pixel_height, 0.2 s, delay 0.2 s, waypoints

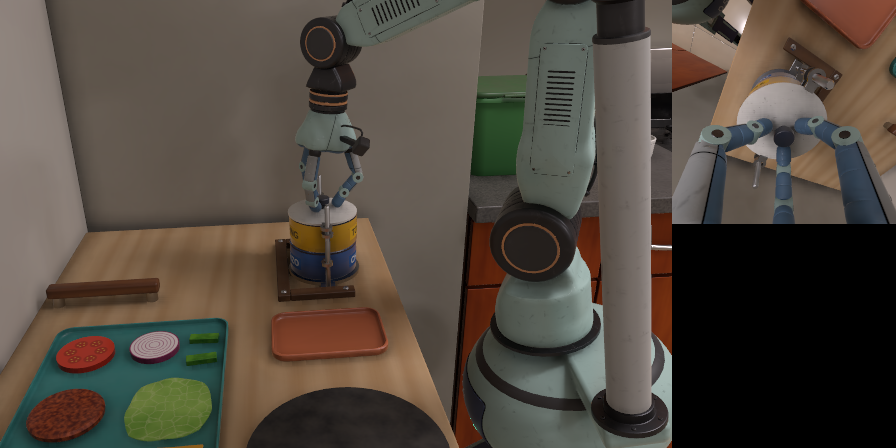R -26 381 962, -8 100 -1, -99 -8 -10, 30, tips 0 -23 145, 20 11 146, -20 11 146. Base. Camera 510, 0 40 91, 100 1 0

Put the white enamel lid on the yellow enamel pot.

R320189144500501500526t500482501i510506500m490506500 B499500500
